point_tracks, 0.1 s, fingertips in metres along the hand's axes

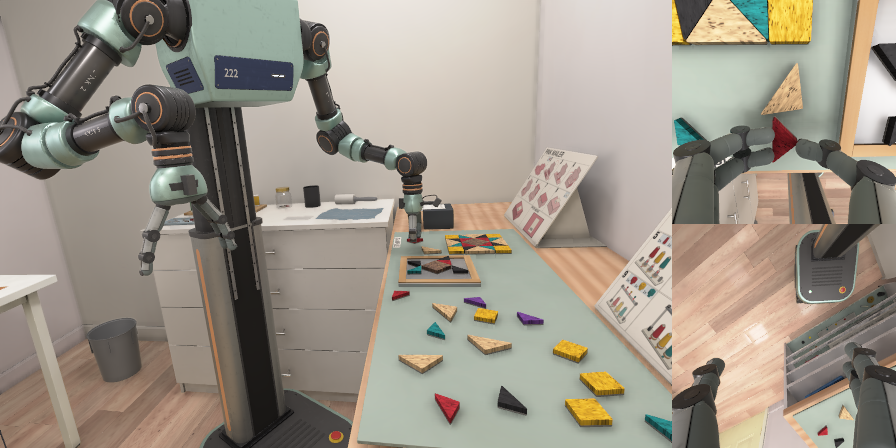R -247 49 645, 8 97 23, 66 -23 72, 126, tips 0 -75 146, 12 74 147, -12 74 147. L 243 50 1173, 8 97 23, -26 24 -93, 20, tips 0 20 130, 12 -17 131, -12 -17 131. Base. Camera 390, -8 -97 -24
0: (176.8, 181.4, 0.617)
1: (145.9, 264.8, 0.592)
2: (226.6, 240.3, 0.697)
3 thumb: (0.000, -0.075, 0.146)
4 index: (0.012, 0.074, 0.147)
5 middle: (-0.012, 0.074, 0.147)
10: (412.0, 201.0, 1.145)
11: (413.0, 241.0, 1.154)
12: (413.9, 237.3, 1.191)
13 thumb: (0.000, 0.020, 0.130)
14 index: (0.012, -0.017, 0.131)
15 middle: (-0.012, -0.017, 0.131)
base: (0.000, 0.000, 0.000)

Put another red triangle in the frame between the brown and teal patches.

0: (176.6, 181.6, 0.616)
1: (145.8, 265.1, 0.592)
2: (226.5, 240.5, 0.697)
10: (414.2, 203.9, 1.098)
11: (414.6, 244.8, 1.115)
12: (416.6, 242.3, 1.137)
13 thumb: (0.000, 0.014, 0.126)
14 index: (0.012, -0.012, 0.128)
15 middle: (-0.012, -0.012, 0.129)
